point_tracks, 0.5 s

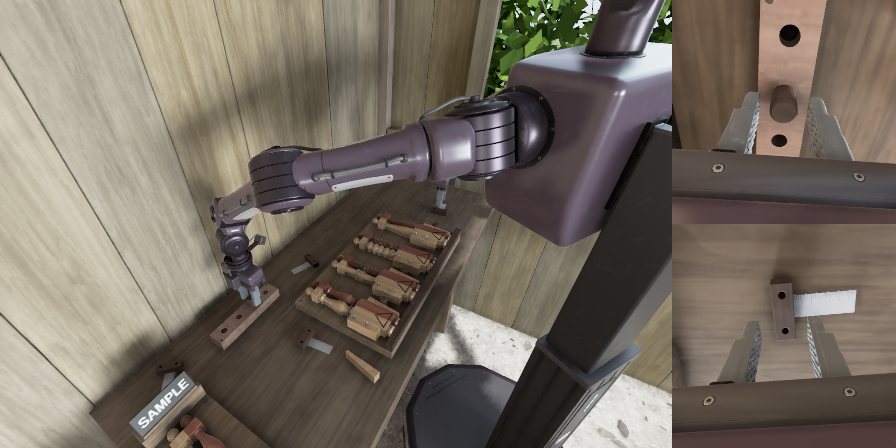R 398 -91 1247, 6 80 59, 48 -54 69, 38. L -238 204 912, 6 81 59, 83 29 -48, 39. Base. Camera 1546, -6 -81 -59
0: (444.0, 170.8, 1.176)
1: (437.6, 202.9, 1.227)
2: (441.6, 195.4, 1.267)
10: (239.6, 264.8, 0.842)
11: (257.1, 300.7, 0.898)
12: (242.1, 292.4, 0.926)
base: (0.000, 0.000, 0.000)

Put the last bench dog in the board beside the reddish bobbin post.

0: (444.1, 170.8, 1.175)
1: (437.7, 202.9, 1.227)
2: (441.6, 195.4, 1.267)
10: (240.1, 267.1, 0.846)
11: (252.5, 299.9, 0.912)
12: (247.5, 297.0, 0.921)
